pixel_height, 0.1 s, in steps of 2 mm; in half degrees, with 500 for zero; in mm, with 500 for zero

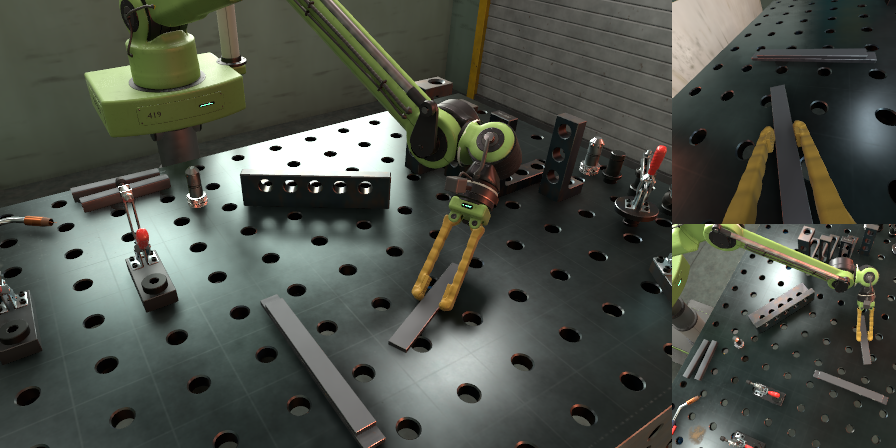R 149 551 609, -42 67 -61, -82 0 57, 29. Camera 1419, -1 56 83, 100 1 0

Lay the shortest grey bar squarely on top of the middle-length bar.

R433293436500500500471
